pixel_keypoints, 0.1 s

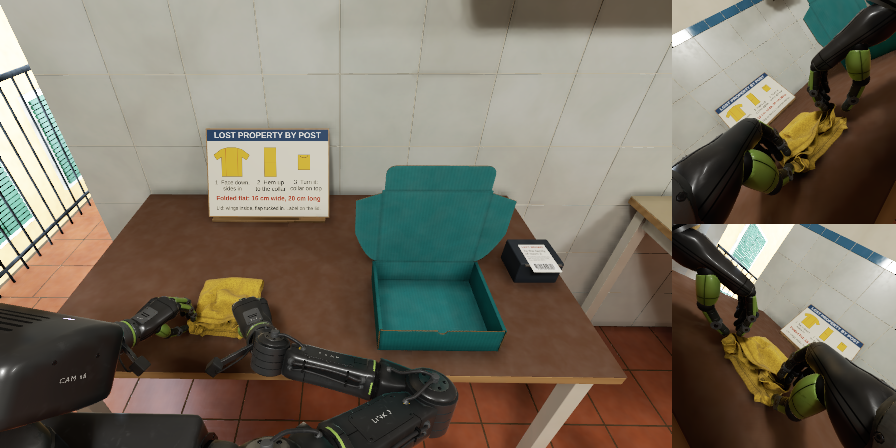R -221 239 888, -23 43 88, -39 -86 32, 22, tips 15 28 124, 21 66 125, 4 65 125, -12 66 122, -27 68 109. L -360 240 890, 25 44 86, -42 85 -31, 11, tips 16 -37 122, 21 -63 124, 4 -64 124, -13 -62 122, -27 -64 109. Base. Camera 1572, -1 -80 -60

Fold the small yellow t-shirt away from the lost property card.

R408628496412659495405630498t500500500i500500500m500500500r500500500l500500500 L317626497345656495354634498t499509503i500497501m500498501r500496500l500496500 B500500500
